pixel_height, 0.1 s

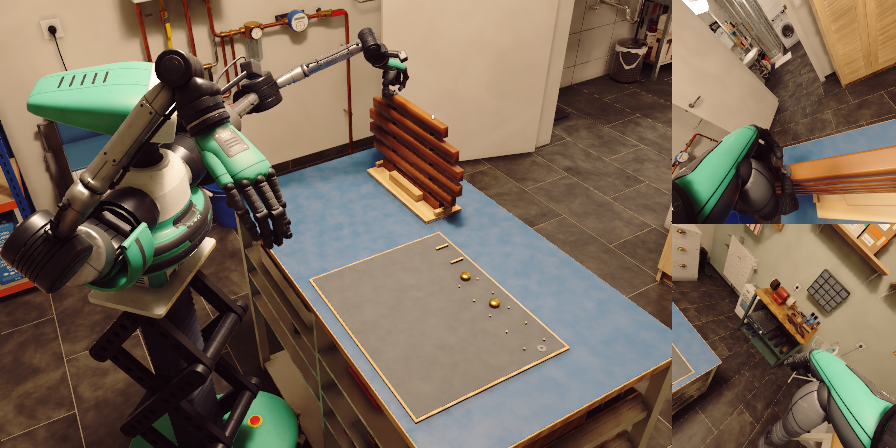R -136 502 724, 0 100 0, 70 0 -71, 96, tips 15 -12 123, 21 106 124, 4 106 125, -13 107 122, -28 104 102. L 145 798 1773, 1 100 2, -65 2 -76, 16, tips 17 -25 107, 17 -68 108, 6 -44 68, -10 -42 59, -22 -41 54. Base. Camera 1096, -3 58 81, 100 5 0

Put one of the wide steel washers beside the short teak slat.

R256215594 L395094296500500500505t501505501i500500500m500500505r500501505l500501503
